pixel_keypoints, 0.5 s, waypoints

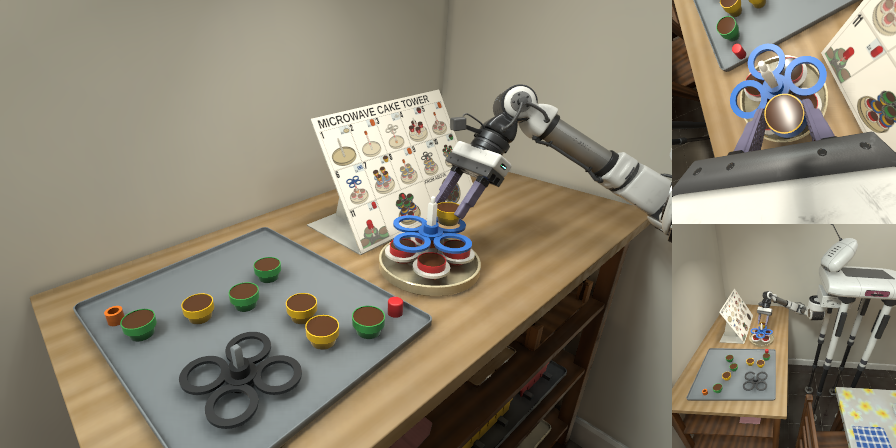R 222 -35 849, -52 85 10, -48 -38 79, 51. Base. Camera 482, -4 -89 -46

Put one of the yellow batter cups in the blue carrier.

R645408509627500504598474516 B500500500
